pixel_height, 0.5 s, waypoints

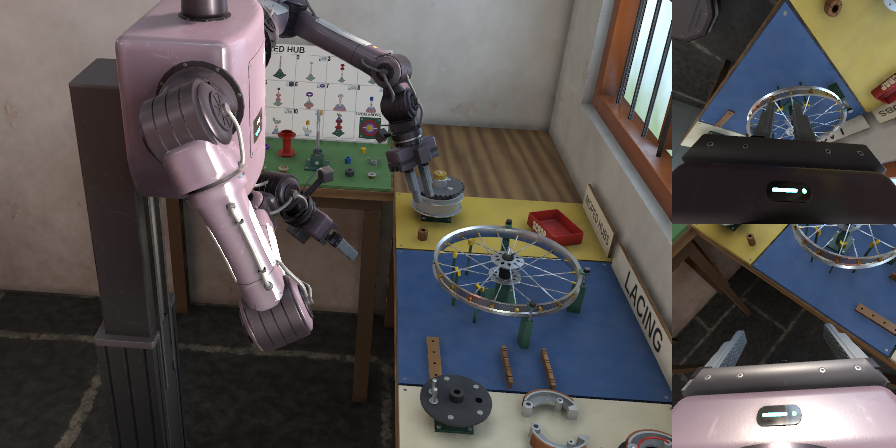R 22 781 1284, 51 75 41, 62 0 -78, 110. L 224 759 1463, 31 92 -23, 79 -12 60, 24. Base. Camera 952, 2 50 87, 100 -4 0

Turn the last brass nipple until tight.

done
